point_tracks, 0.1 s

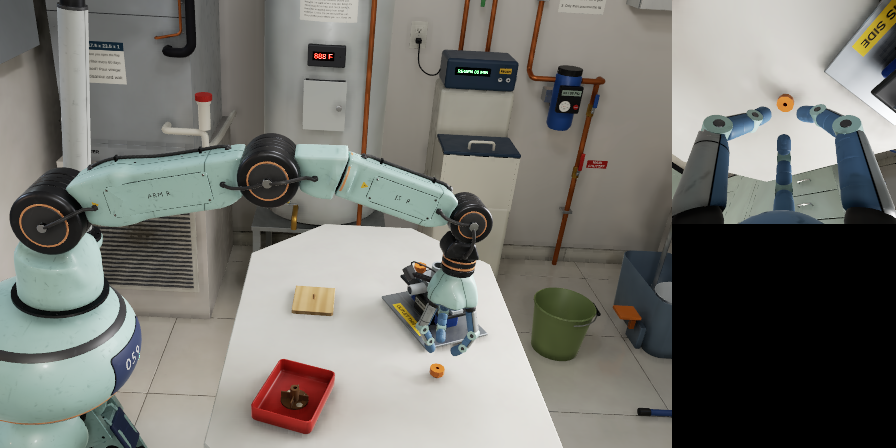R 199 222 1203, -11 93 35, 89 -7 45, 35, tips 0 -25 147, 22 12 147, -22 13 147. Base. Camera 807, 5 -89 -45
0: (453.0, 284.4, 1.160)
1: (429.7, 344.3, 1.190)
2: (453.5, 339.9, 1.215)
3: (0.000, -0.025, 0.147)
4: (0.022, 0.012, 0.147)
5: (-0.022, 0.013, 0.147)
base: (0.000, 0.000, 0.000)

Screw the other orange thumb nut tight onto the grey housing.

0: (451.8, 290.9, 1.167)
1: (429.0, 350.5, 1.196)
2: (452.8, 345.9, 1.221)
